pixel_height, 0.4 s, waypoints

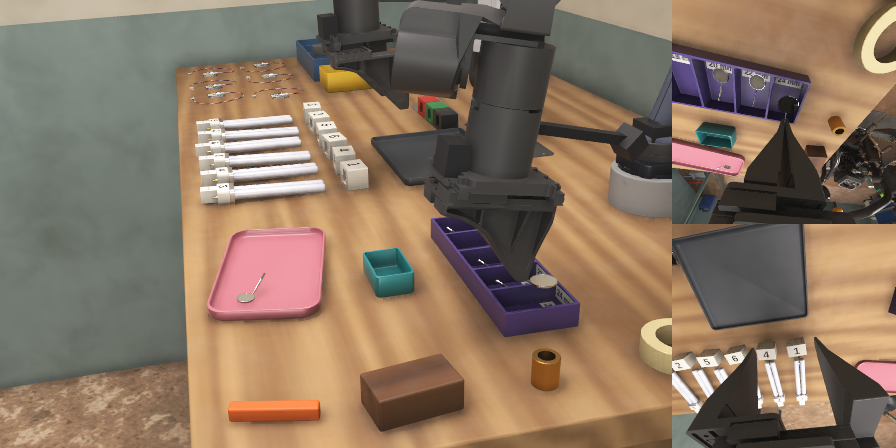R 64 251 998, 3 100 0, 25 -1 -97, 75. L 148 312 597, -16 99 -4, 20 -1 -98, 1. Camera 368, -2 40 92, 100 5 0

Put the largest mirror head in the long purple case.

R393093117 L520275047501501499499
